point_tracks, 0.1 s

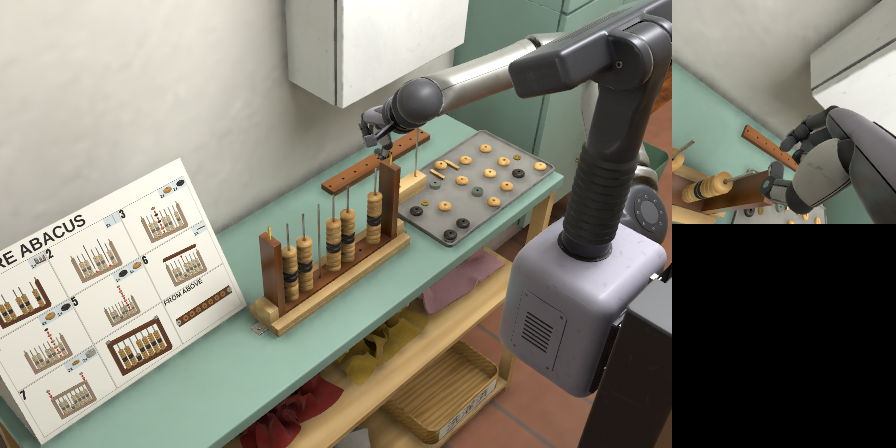R 68 -130 1407, -3 68 73, -47 -65 59, 7, tips 14 26 90, 15 53 92, 6 36 62, -8 34 55. Base. Camera 1086, 0 -75 -66
0: (377.7, 96.0, 1.320)
1: (376.6, 154.5, 1.400)
2: (369.3, 145.5, 1.415)
3: (0.014, 0.026, 0.090)
4: (0.015, 0.053, 0.092)
5: (0.006, 0.036, 0.062)
6: (-0.008, 0.034, 0.055)
base: (0.000, 0.000, 0.000)

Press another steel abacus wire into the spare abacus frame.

0: (400.3, 82.1, 1.356)
1: (397.8, 139.9, 1.435)
2: (392.3, 131.0, 1.452)
3: (0.014, 0.025, 0.090)
